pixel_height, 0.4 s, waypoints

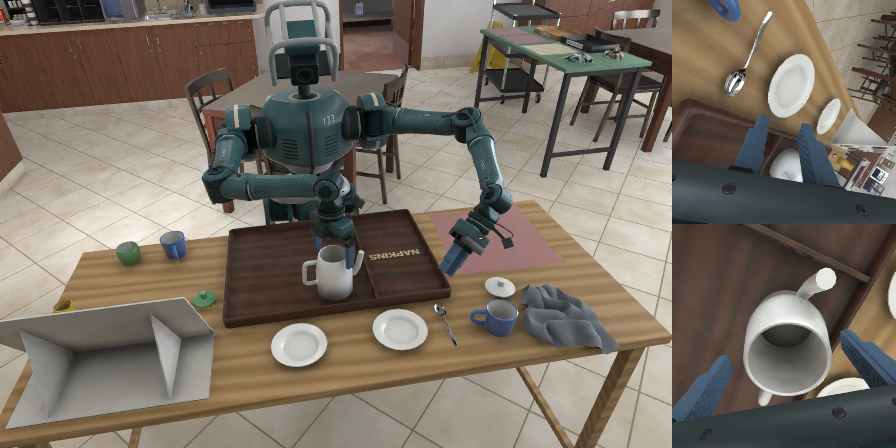R -34 733 948, 1 100 0, 70 -1 -72, 110. L 250 729 868, -58 71 -40, -58 -71 -40, 30. Base. Camera 863, -2 56 83, 100 4 0

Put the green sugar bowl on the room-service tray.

R331240173500500500500 B500500500
